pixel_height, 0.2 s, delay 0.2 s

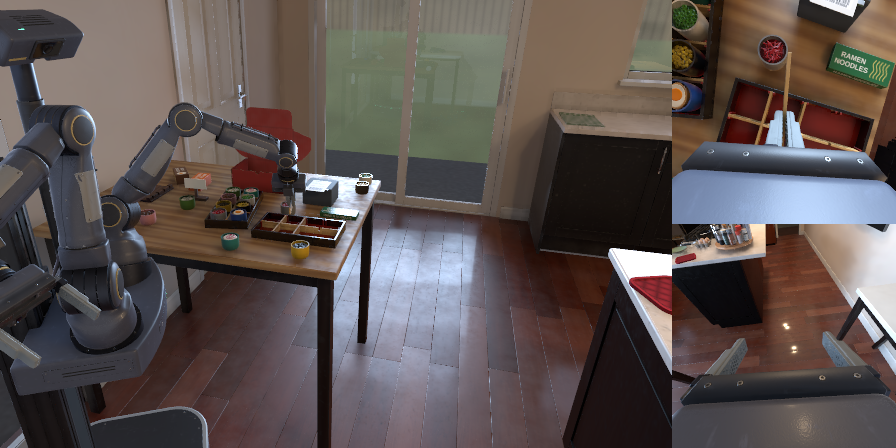R -413 481 608, 83 50 -25, -29 0 -96, 110. L -144 654 1557, 2 90 43, 100 0 -4, 4. Base. Camera 758, 1 43 90, 100 -2 0

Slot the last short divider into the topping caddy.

R063332278500500500500 L311215081501523499496 B500500500
